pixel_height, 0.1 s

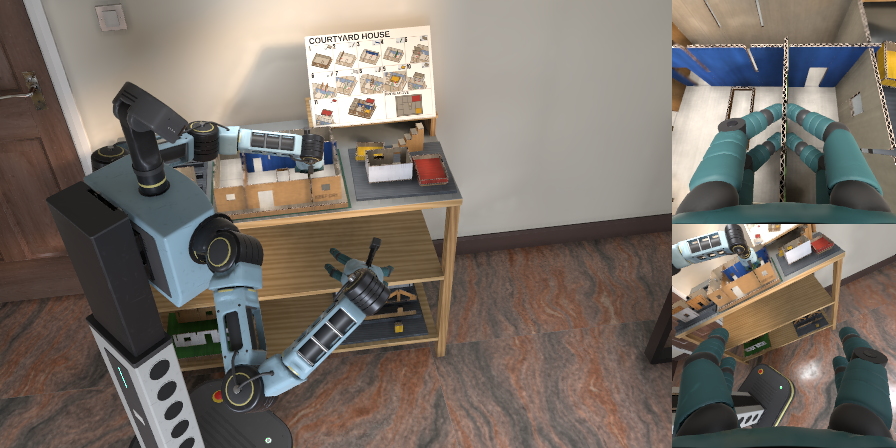R 8 1036 1055, -6 54 84, 94 32 -14, 112, tips 19 -66 131, 19 66 131, -19 66 131, -19 -66 131. L -141 1215 1708, -13 74 66, 99 4 14, 0, tips 19 7 130, 19 -6 131, -19 -5 131, -19 8 130. Base. Camera 1307, -3 65 76, 100 4 0

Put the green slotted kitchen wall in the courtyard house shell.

Ri500500500m500500500 L307166084t500475485i500539466m500538468r500467477 B500500500
